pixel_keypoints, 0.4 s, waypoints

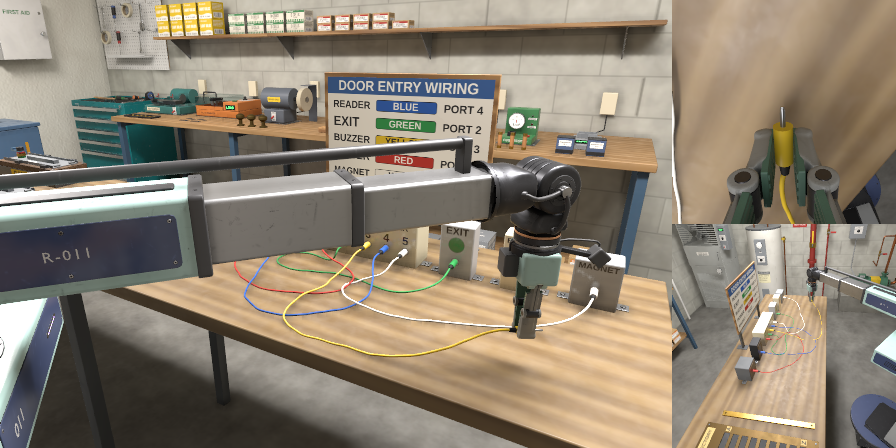R 294 158 741, 1 94 34, -3 34 -94, 11. Base. Camera 1345, -1 -94 -35

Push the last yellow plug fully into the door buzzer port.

R688508623675600607684607627
